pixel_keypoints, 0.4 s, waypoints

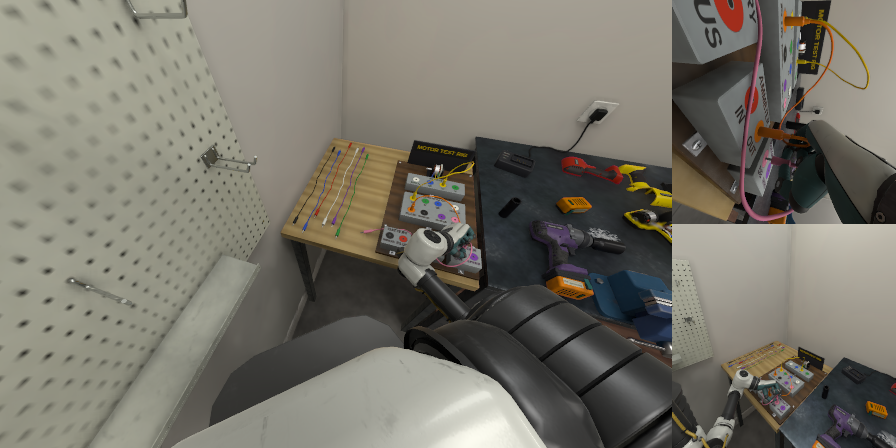R 393 77 679, 78 52 34, 31 -80 51, 0, tips 16 36 106, 18 56 109, 6 45 63, -10 43 56, -22 42 51. Base. Head -22 53. Camera 666, 0 -59 -81

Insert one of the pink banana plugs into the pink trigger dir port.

R602506511626545504627532509t505524483i506476481m500500500r500500500l501499501 B500500500
